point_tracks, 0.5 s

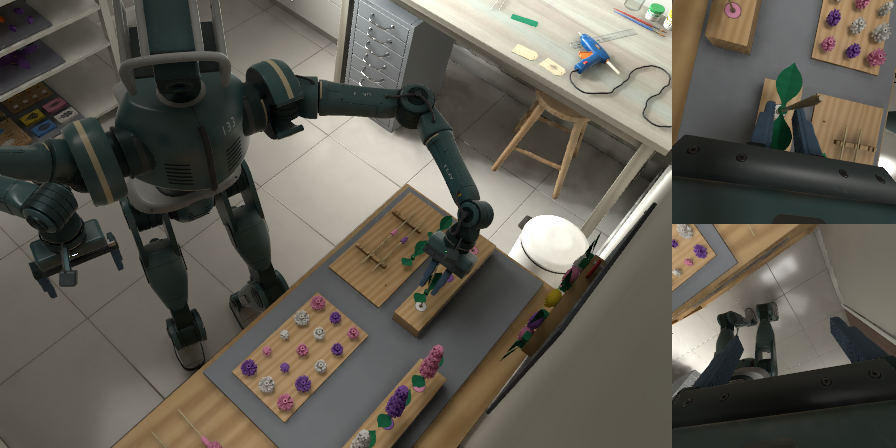R -453 95 1096, -8 57 82, -85 38 -35, 110. L 220 144 1417, -40 79 47, -75 -58 33, 23. Base. Camera 1369, 8 -57 -82
0: (65.8, 238.7, 0.998)
1: (119.7, 260.8, 1.119)
2: (47.7, 290.5, 1.073)
10: (454.4, 245.0, 1.362)
11: (421.8, 279.1, 1.424)
12: (436.3, 290.2, 1.410)
base: (0.000, 0.000, 0.000)

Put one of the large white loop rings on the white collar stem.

0: (65.8, 238.6, 0.998)
1: (119.7, 260.8, 1.119)
2: (47.7, 290.5, 1.073)
10: (445.9, 220.7, 1.360)
11: (410.1, 253.2, 1.427)
12: (432.0, 269.6, 1.406)
